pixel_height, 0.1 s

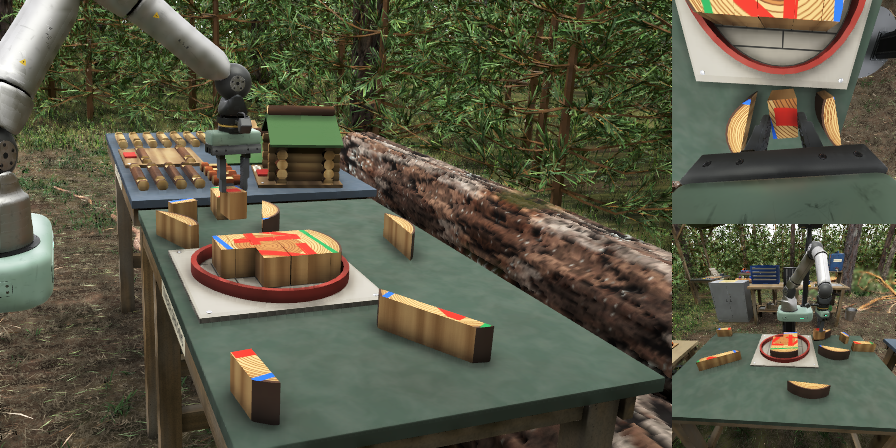R -209 357 1510, 0 100 0, -88 0 -48, 38. Base. Camera 497, 1 28 96, 100 -4 0

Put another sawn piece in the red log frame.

R234178160500468500490
